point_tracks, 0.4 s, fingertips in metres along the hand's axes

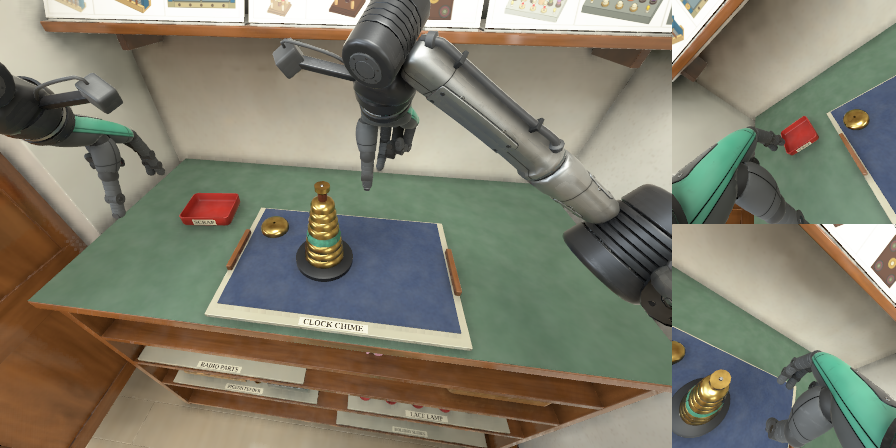R 58 -86 429, 0 73 68, 30 -65 70, 46, tips 15 16 125, 24 76 126, 6 78 125, -10 40 66, -22 39 60. L -325 -60 432, -2 74 67, 5 67 -74, 96, tips 15 12 123, 24 -105 124, 6 -106 125, -10 -40 66, -21 -39 60. Base. Camera 483, 1 -74 -68
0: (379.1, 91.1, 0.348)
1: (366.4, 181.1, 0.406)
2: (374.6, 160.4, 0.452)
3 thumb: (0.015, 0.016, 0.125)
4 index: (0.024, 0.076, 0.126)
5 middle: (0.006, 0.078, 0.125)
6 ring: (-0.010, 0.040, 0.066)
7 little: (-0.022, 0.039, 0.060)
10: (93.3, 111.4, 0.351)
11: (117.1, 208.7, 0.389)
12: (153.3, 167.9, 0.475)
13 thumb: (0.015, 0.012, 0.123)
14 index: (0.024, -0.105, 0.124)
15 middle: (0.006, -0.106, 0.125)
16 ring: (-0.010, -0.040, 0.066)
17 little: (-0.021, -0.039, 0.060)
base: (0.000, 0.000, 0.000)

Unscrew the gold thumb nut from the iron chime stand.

0: (319.7, 68.0, 0.342)
1: (313.1, 159.7, 0.407)
2: (330.1, 146.0, 0.440)
3 thumb: (0.016, 0.029, 0.123)
4 index: (0.023, 0.068, 0.125)
5 middle: (0.006, 0.069, 0.124)
6 ring: (-0.010, 0.040, 0.065)
7 little: (-0.021, 0.039, 0.059)
10: (92.8, 111.0, 0.351)
11: (116.8, 208.5, 0.389)
12: (153.0, 167.7, 0.474)
14 index: (0.023, -0.106, 0.124)
15 middle: (0.005, -0.106, 0.125)
16 ring: (-0.010, -0.040, 0.067)
17 little: (-0.022, -0.039, 0.060)
